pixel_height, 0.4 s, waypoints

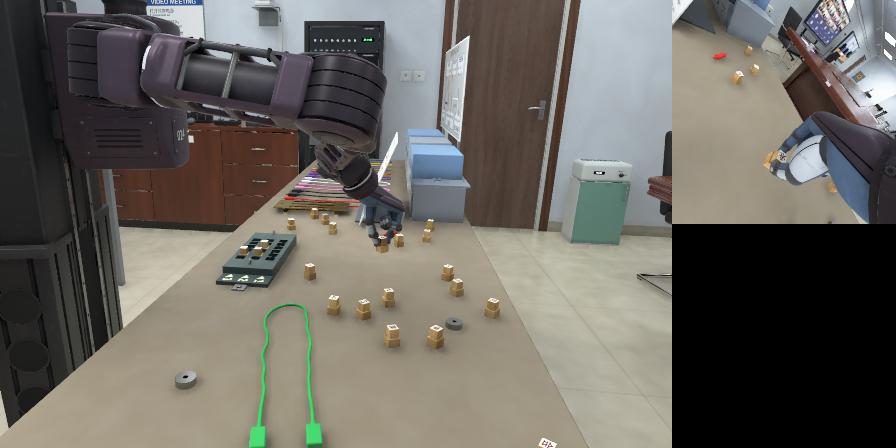R 92 277 845, 3 100 1, 89 -3 45, 3, tips 13 28 104, 13 51 105, 6 37 57, -8 34 51, -17 33 47. Base. Camera 359, 0 28 96, 100 -1 0

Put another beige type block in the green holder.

R343228094504432491497t501506498i501494498m500500500r500500500l500501499 B500500500
